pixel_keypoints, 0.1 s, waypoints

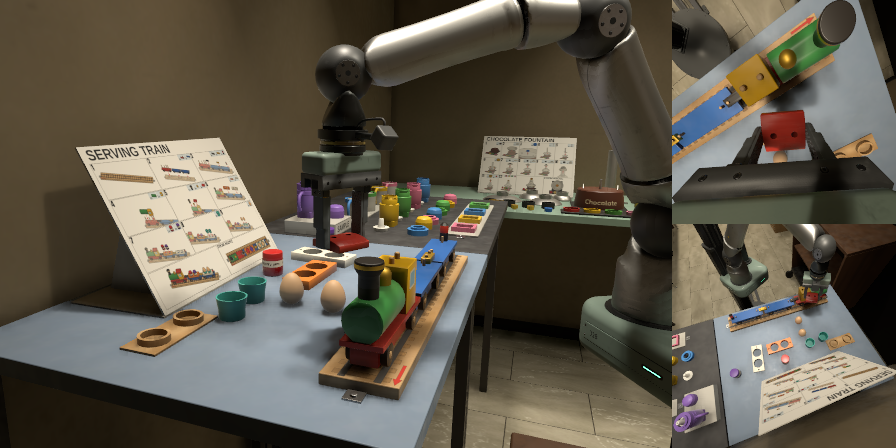R 7 18 745, -2 98 21, -75 13 -65, 57. Camera 318, 1 -98 -20

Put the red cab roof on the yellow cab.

R550360461558485468537497457
